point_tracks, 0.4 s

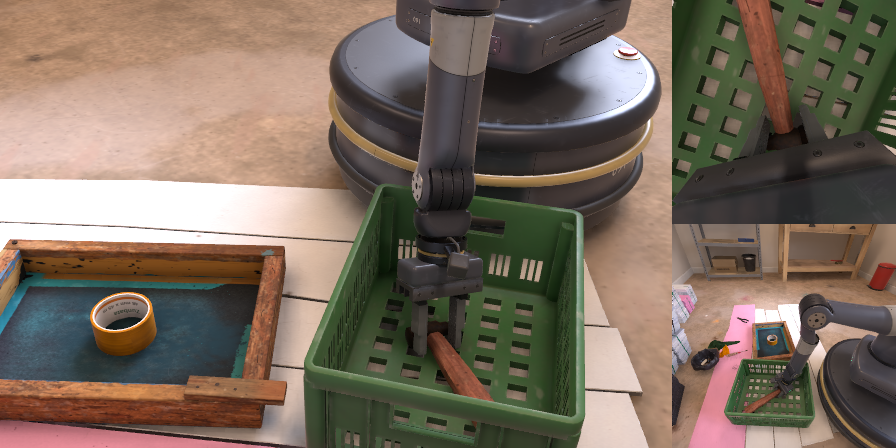R 142 165 1026, 0 97 24, -92 9 -39, 45. Camera 769, 0 -82 -58
0: (439.6, 258.2, 0.998)
1: (456.1, 336.7, 1.039)
2: (416.3, 343.9, 1.013)

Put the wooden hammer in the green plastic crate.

0: (445.2, 213.6, 0.953)
1: (462.3, 297.6, 0.994)
2: (420.8, 304.1, 0.969)
